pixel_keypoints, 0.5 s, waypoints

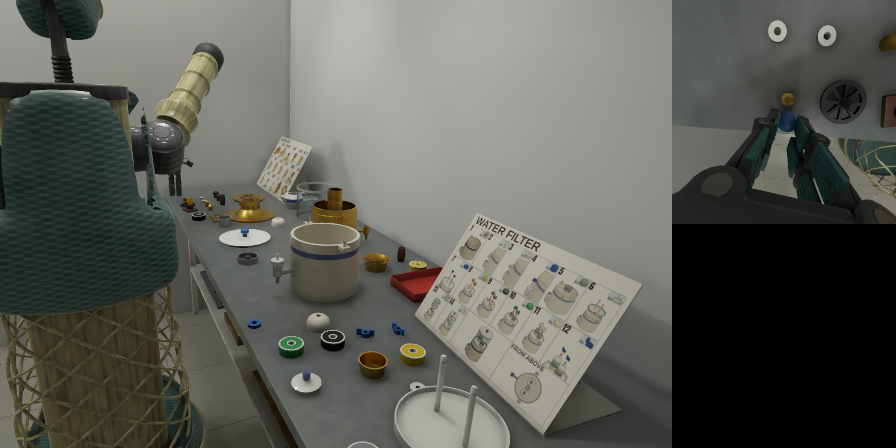R -745 -152 2029, -5 95 30, 26 31 -92, 21. Base. Camera 557, 4 -95 -31

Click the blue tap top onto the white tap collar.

R316379447318419444318420453 B500500500
